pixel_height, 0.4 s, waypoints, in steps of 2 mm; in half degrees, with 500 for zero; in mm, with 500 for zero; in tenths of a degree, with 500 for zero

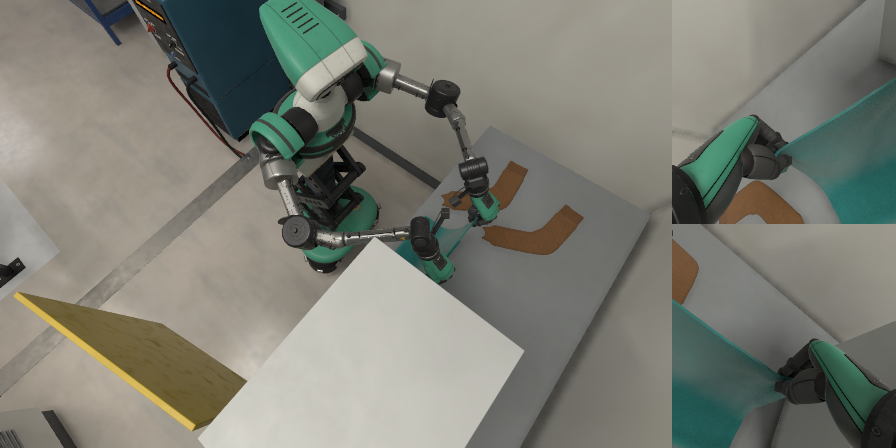R 247 971 265, -8 99 7, 75 10 -66, 0, tips 15 41 125, 21 51 126, 4 48 126, -12 48 122, -27 49 110. L 392 977 429, -8 100 6, -74 -10 66, 0, tips 14 -45 123, 22 -52 126, 3 -51 127, -12 -47 122, -28 -49 110. Base. Camera 1993, -5 91 40, 100 5 0

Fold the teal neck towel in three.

R432276486491500491501t507544472i497474486m502486492 L469228483492500491500t507460474i496527486m503517490r500499500l500500500 B500500500
